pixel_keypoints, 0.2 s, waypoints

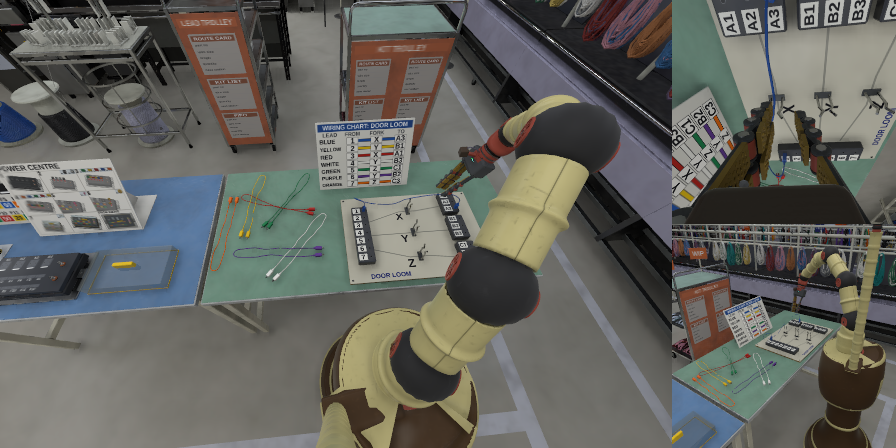R 413 -133 915, -36 47 81, 3 87 -49, 26. Base. Head -13 57. Camera 895, 0 -54 -84

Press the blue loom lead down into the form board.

R625425485600439496602455508 B500500500
